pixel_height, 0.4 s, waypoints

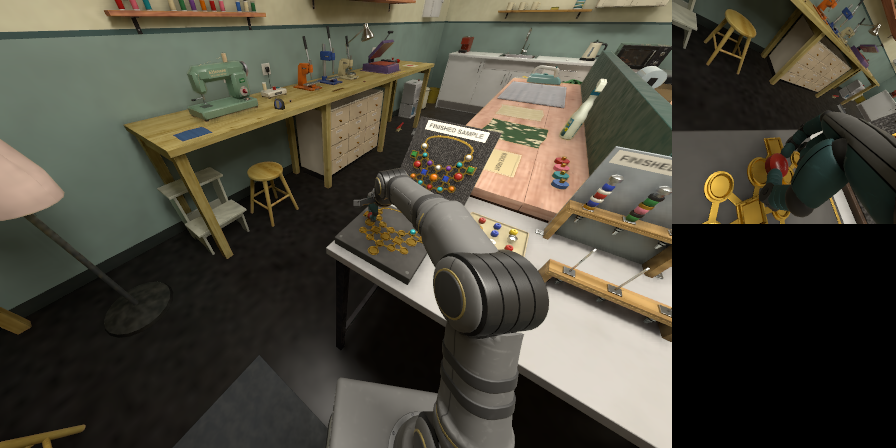R 114 469 549, 0 100 0, -2 0 100, 10, tips 16 23 91, 15 53 92, 5 38 53. Base. Head 8 42. Camera 528, 0 68 74, 100 0 0

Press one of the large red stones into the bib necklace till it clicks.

R370216053500499500490t501510495i501490495m500500501 B500500500
